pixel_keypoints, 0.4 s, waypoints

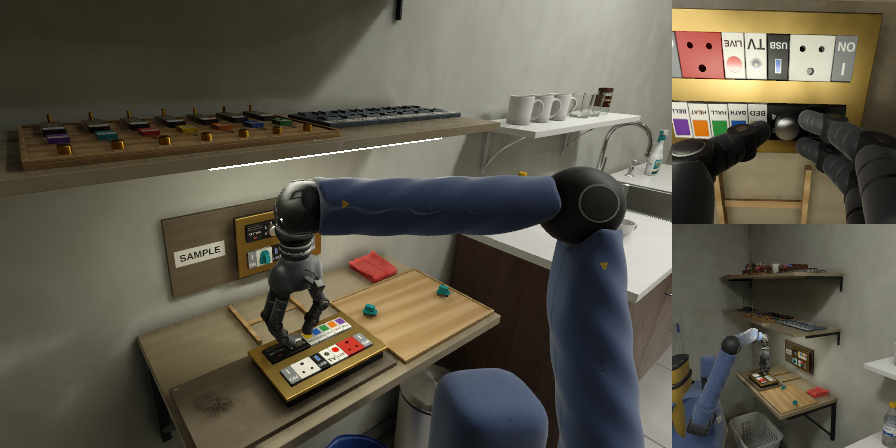R -82 221 837, -2 92 38, -82 20 -54, 26, tips 0 -25 176, 15 24 178, -15 24 178. Base. Camera 602, 2 -93 -38

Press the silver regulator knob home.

R456570487466643485443654478t500500500i500501500m500500500 B500500500
